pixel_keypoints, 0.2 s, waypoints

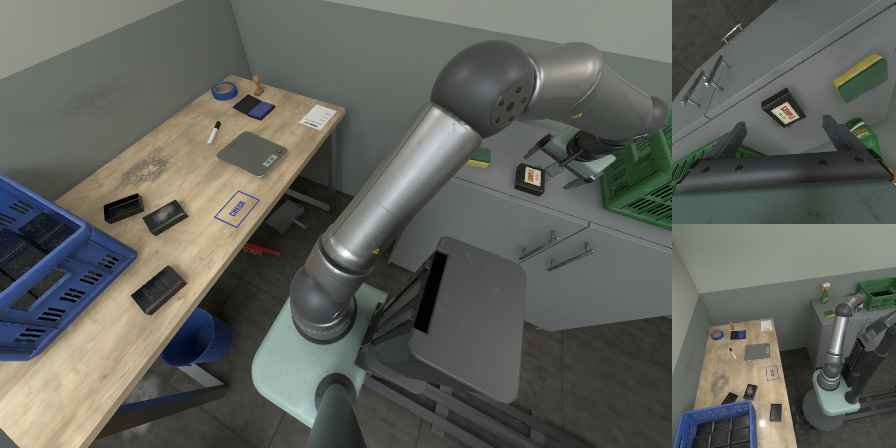R 562 -144 604, 27 14 95, -61 -74 29, 110. Base. Camera 615, 0 -51 -86

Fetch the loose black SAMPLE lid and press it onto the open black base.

R750391524739437525690399518 B500500500
